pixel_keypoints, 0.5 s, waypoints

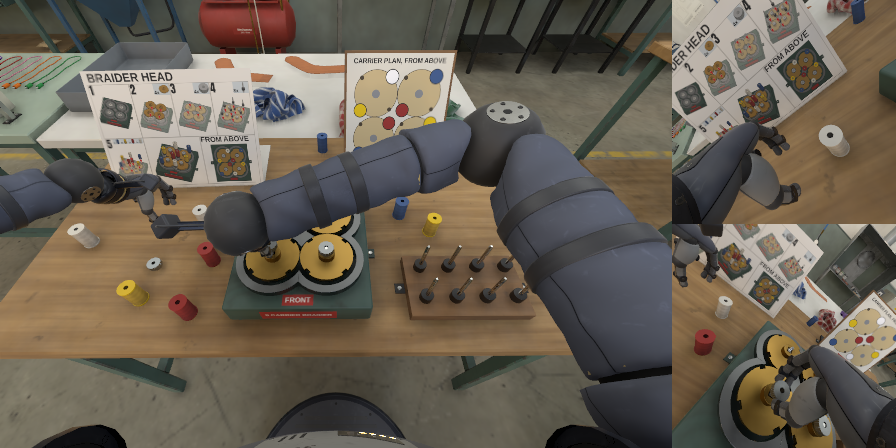R -129 37 533, 0 61 79, -3 -79 61, 21, tips 14 27 124, 24 62 125, 6 63 124, -10 42 56, -22 42 51. L -418 -33 675, 0 62 79, 4 79 -62, 50, tips 15 -14 124, 24 -79 126, 6 -79 125, -10 -40 66, -21 -39 59. Base. Head 0 52. Camera 571, 0 -62 -78

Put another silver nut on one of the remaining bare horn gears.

R421470525433539529436523512t503525491i497487495m500488495r500500500l501499500 L301424500325494504333465497t500501500i500499500m500499500r500500500l500500500 B500500500
